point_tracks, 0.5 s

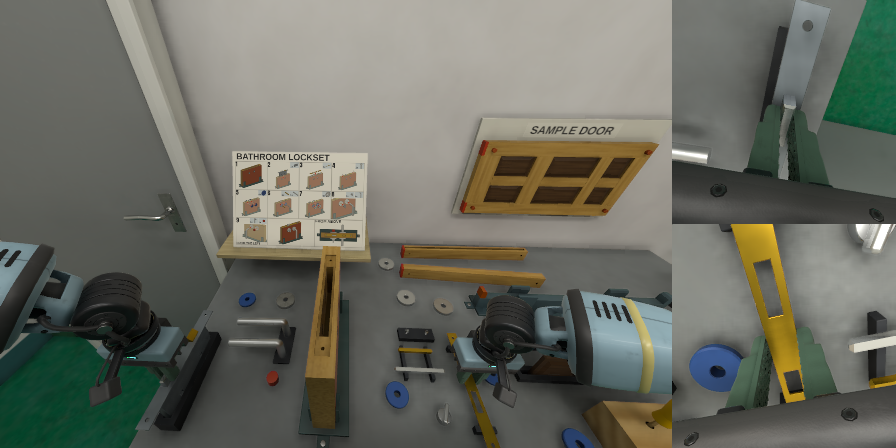R 296 341 534, -1 82 58, -100 -3 2, 23. L -326 288 466, 0 82 57, -100 -2 4, 9. Base. Head 2 35. Camera 1430, 0 -82 -57
0: (488.7, 348.5, 0.465)
1: (477.8, 376.6, 0.534)
2: (458.4, 375.7, 0.535)
10: (138.0, 337.3, 0.398)
11: (159.7, 371.2, 0.467)
12: (174.1, 371.8, 0.466)
base: (0.000, 0.000, 0.000)
head: (0.034, 0.603)

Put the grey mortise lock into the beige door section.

0: (490.5, 347.0, 0.460)
1: (474.1, 375.2, 0.529)
2: (464.7, 374.8, 0.530)
10: (132.9, 331.1, 0.388)
11: (158.1, 366.8, 0.456)
12: (168.4, 367.2, 0.456)
head: (0.034, 0.602)
